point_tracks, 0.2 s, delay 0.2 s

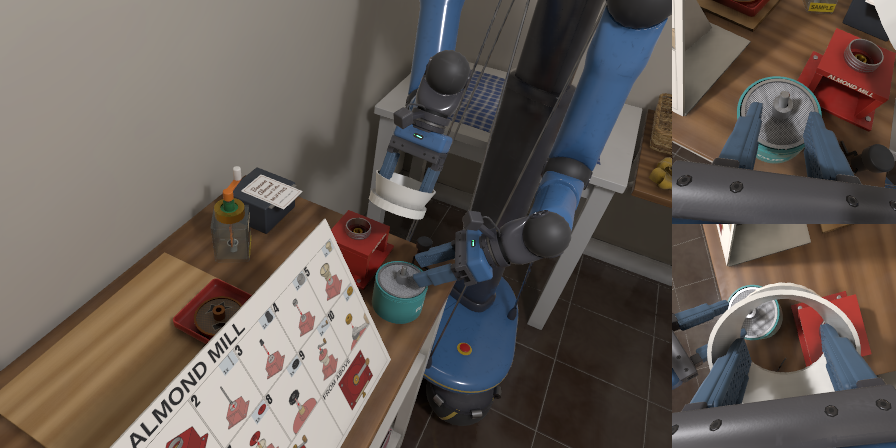R 121 -59 941, -32 90 29, -83 -41 39, 70. L 161 84 944, -83 30 46, 19 -63 75, 42. Base. Camera 1628, 6 -75 -66
0: (424.6, 129.1, 0.906)
1: (422.3, 200.8, 0.923)
2: (379.9, 182.0, 0.958)
10: (484.9, 250.5, 0.888)
11: (423.1, 256.8, 0.967)
12: (421.0, 280.5, 0.920)
base: (0.000, 0.000, 0.000)

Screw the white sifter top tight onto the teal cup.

0: (419.8, 177.6, 0.852)
1: (432.7, 244.3, 0.907)
2: (380.4, 225.0, 0.937)
10: (495.6, 271.9, 0.926)
11: (432.2, 265.4, 1.015)
12: (432.9, 309.8, 0.930)
